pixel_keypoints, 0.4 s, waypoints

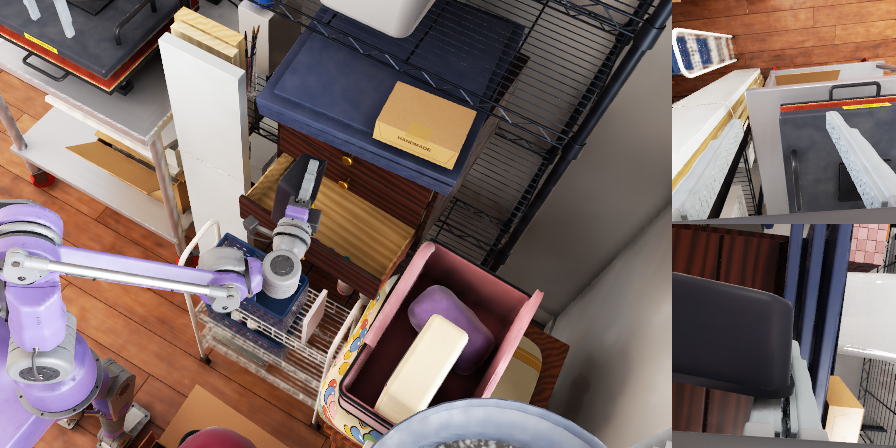R -45 -109 1276, 22 -83 52, 8 -51 -86, 3. L -588 -418 1357, -9 50 86, -87 -46 18, 80. Camera 2251, 9 -50 -86

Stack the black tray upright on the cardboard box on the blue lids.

R468484456484418466480402464 L199134500198183500236213500
